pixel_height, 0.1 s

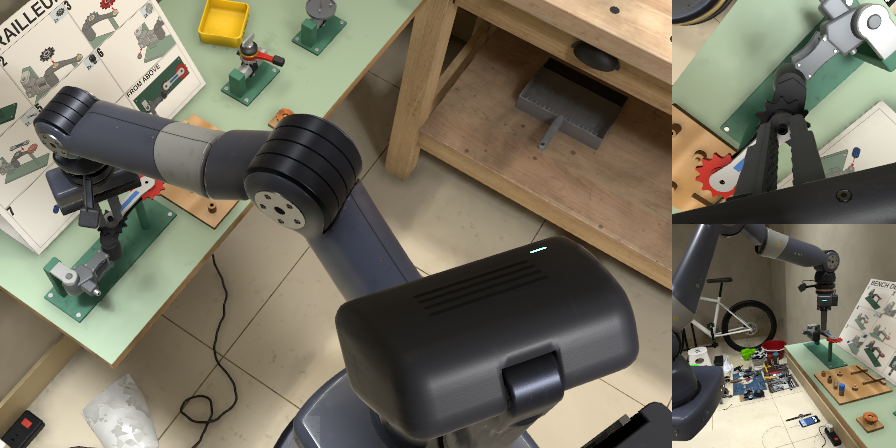R -272 1024 576, 0 100 0, -89 0 -46, 13. Base. Camera 1147, 5 87 49, 100 -6 0

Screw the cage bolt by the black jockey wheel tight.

R107214122500500500487 B500500500
